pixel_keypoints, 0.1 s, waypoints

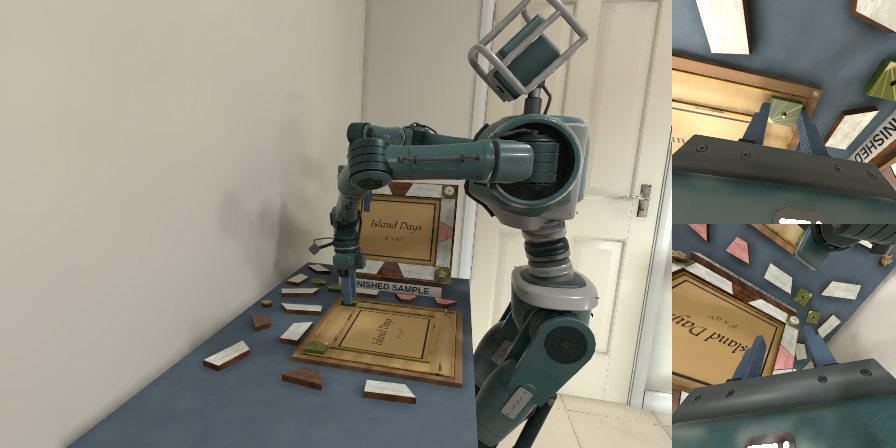R 60 -46 1332, -4 98 18, -88 5 -47, 54. L 37 189 1217, 8 99 14, 27 -16 95, 39. Base. Camera 430, 4 -98 -18

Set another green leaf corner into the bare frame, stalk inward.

R522412500531474500509475500 L509540502516600504509612497 B500500500
